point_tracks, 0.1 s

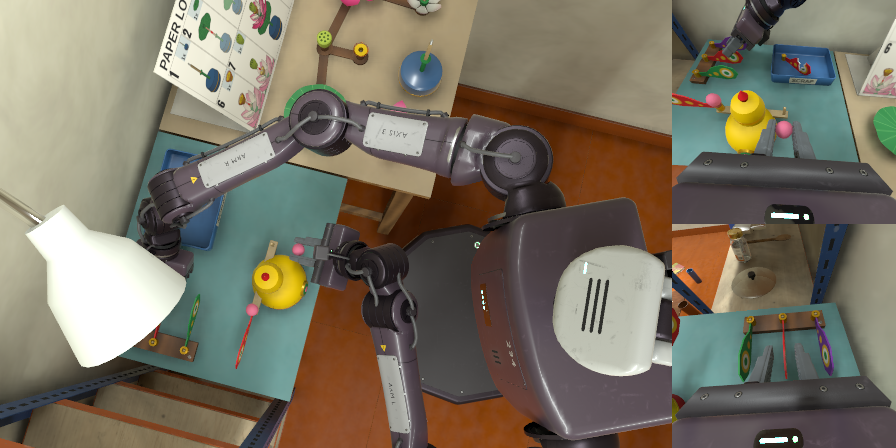R -346 148 1250, -18 80 58, -97 -24 4, 30. L -69 49 1203, -71 -10 69, 26 -96 13, 23. Base. Camera 1320, 0 -14 -99
0: (160.7, 250.8, 1.181)
1: (171.7, 301.0, 1.249)
2: (147.4, 294.8, 1.251)
10: (344.3, 257.7, 1.119)
11: (301.7, 238.2, 1.206)
12: (295.6, 259.9, 1.200)
base: (0.000, 0.000, 0.000)

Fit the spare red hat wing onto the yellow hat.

0: (161.2, 260.8, 1.198)
1: (171.8, 309.8, 1.266)
2: (147.9, 303.5, 1.268)
10: (344.5, 257.6, 1.119)
11: (301.5, 239.2, 1.205)
12: (296.0, 258.6, 1.200)
